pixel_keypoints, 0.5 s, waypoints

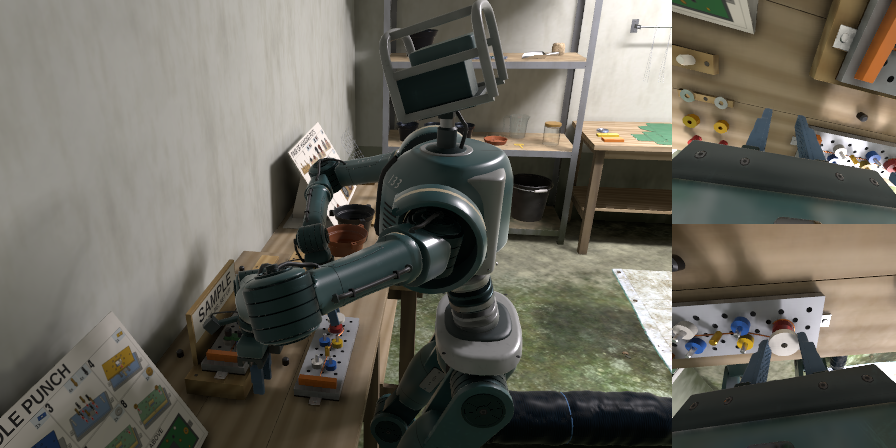R -3 218 1291, 23 89 39, 2 -41 91, 38. L -143 304 1046, 2 92 40, 18 -39 90, 33. Base. Camera 781, -2 -92 -40

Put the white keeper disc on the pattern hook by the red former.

R485579505497651509498634502 L421654500
